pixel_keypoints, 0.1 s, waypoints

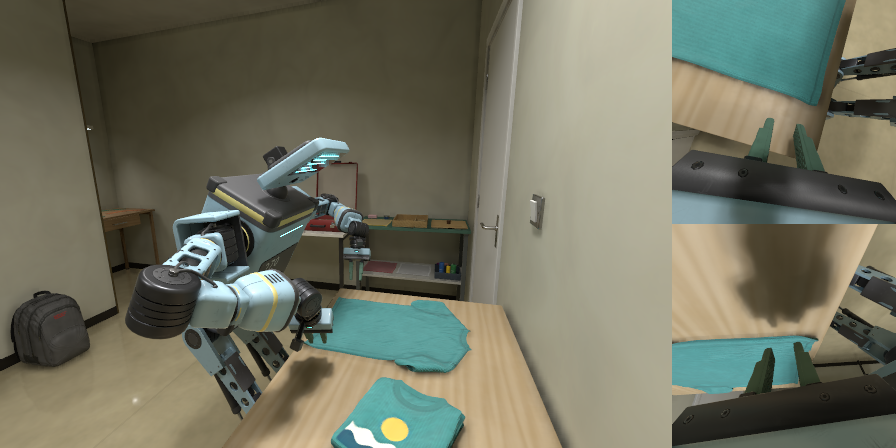R -52 324 893, 13 72 68, -99 5 13, 28. L 83 224 1326, -7 96 -27, -98 -2 21, 29. Base. Camera 1346, -2 -98 -20

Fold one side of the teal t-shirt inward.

R476635495492669494476669494 L522534497515575498526576498 B500500500
